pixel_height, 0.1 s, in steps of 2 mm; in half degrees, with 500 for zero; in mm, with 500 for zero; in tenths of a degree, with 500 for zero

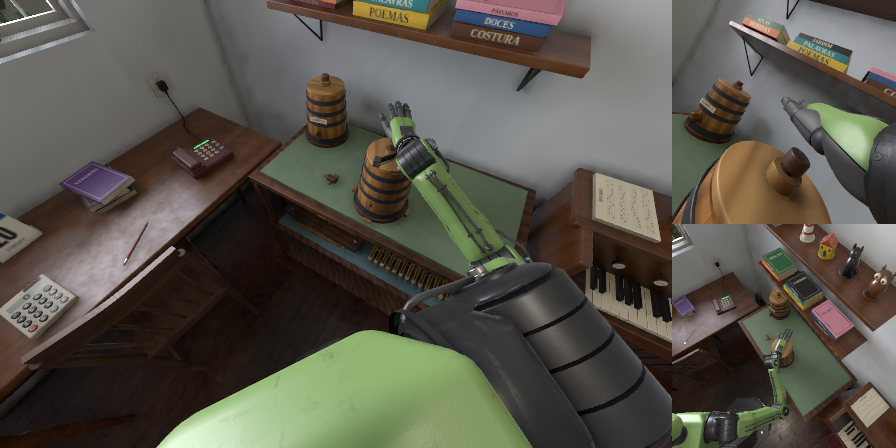R 165 453 589, 0 83 56, 4 -56 83, 30, tips 56 104 74, 27 143 97, 4 153 102, -18 145 97. Base. Camera 1484, 0 84 54, 100 0 0

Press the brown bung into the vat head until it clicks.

R389143513499499500501t500500499i500500500m500500500r500500500 B500500500
